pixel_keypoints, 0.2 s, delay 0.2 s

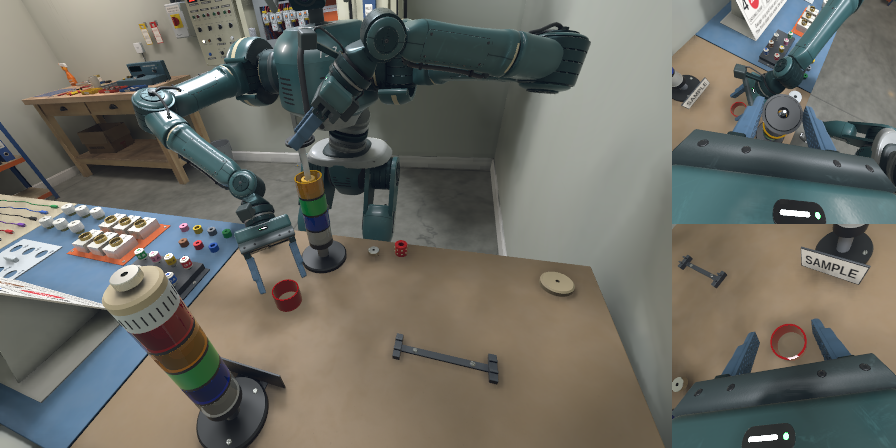R -107 111 604, 38 91 -16, -91 34 -23, 74. L -67 -162 553, -65 58 49, 6 -61 79, 54. Base. Camera 500, -13 -79 -60

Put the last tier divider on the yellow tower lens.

R425500499 L510337564471396551467419565 B500500500
